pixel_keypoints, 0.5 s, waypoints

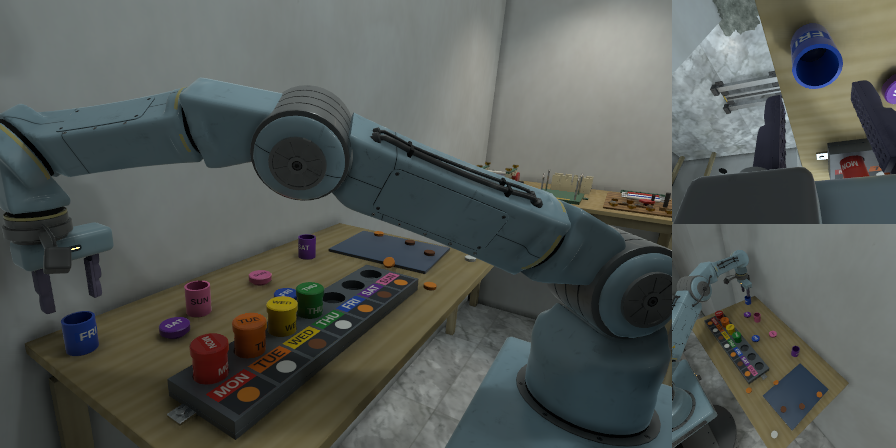R -363 99 535, -3 96 29, 56 -22 80, 47. Base. Camera 343, 3 -96 -28

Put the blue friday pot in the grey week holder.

R214531549201673548254642543
